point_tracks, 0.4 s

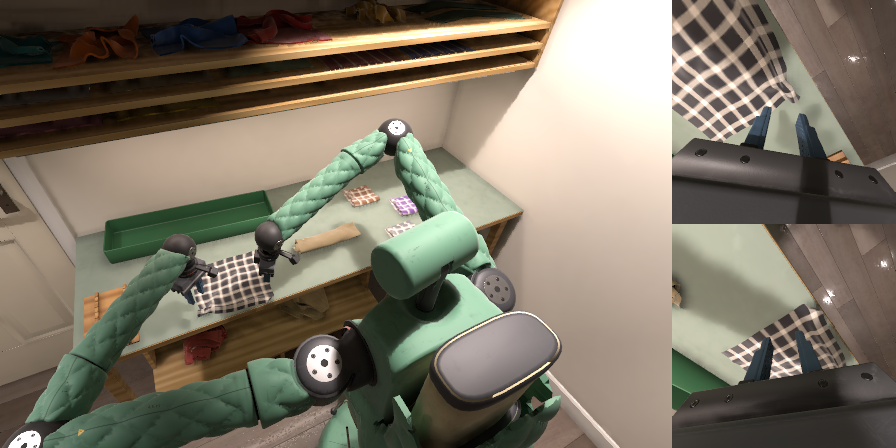R -229 168 1228, -17 63 76, -2 76 -64, 32. L -441 225 1152, -4 74 67, -39 61 -69, 36. Base. Camera 1045, 4 -74 -68
0: (268.0, 252.5, 1.137)
1: (268.0, 266.4, 1.245)
2: (265.8, 279.6, 1.211)
10: (186.0, 269.4, 1.071)
11: (189.1, 300.9, 1.132)
12: (200.7, 287.8, 1.171)
base: (0.000, 0.000, 0.000)

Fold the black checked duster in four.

0: (262.2, 243.9, 1.139)
1: (263.9, 259.5, 1.246)
2: (264.0, 273.2, 1.209)
10: (183.6, 263.1, 1.067)
11: (185.2, 294.1, 1.131)
12: (200.2, 283.1, 1.164)
